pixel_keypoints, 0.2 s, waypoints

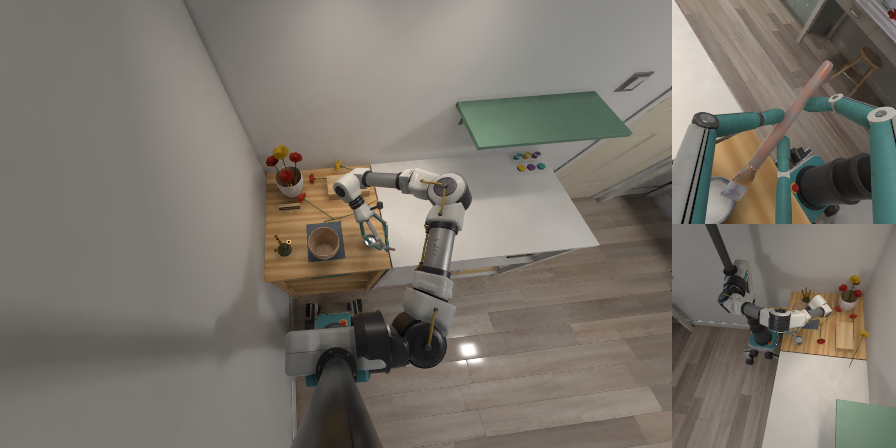R 202 90 911, 56 79 23, -74 61 -27, 30, tips 0 -5 198, 25 15 199, -26 14 200. Base. Camera 1850, 0 -42 -91

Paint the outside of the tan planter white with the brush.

R526510437542543451535551456t500518492i498487498m501487498 B500500500
